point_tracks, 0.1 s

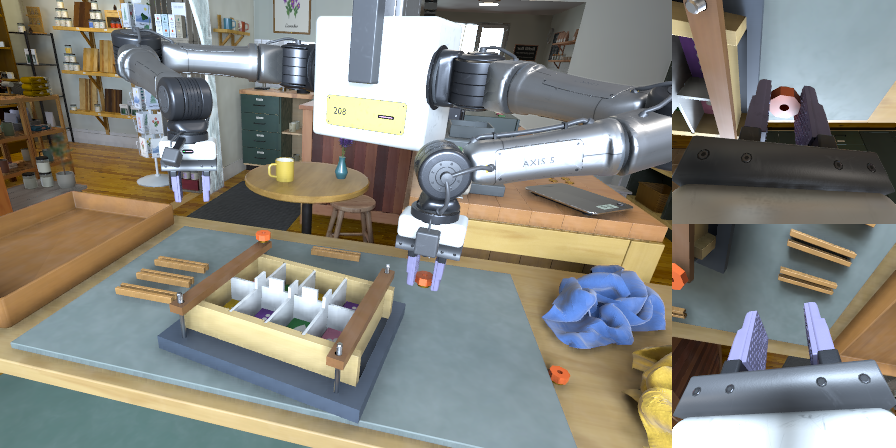R -275 -59 756, -6 92 39, -96 4 -26, 39. L 140 82 622, -5 92 39, 92 19 -33, 26. Base. Camera 454, 6 -92 -39
0: (186.6, 128.7, 0.709)
1: (207.9, 191.6, 0.764)
2: (175.4, 192.3, 0.749)
10: (435.1, 203.8, 0.575)
11: (438.7, 278.6, 0.614)
12: (409.2, 271.7, 0.630)
base: (0.000, 0.000, 0.000)

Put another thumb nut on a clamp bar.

0: (220.0, 137.7, 0.714)
1: (239.1, 198.4, 0.774)
2: (208.2, 201.8, 0.748)
10: (396.4, 200.8, 0.567)
11: (399.9, 274.8, 0.612)
12: (375.1, 272.3, 0.615)
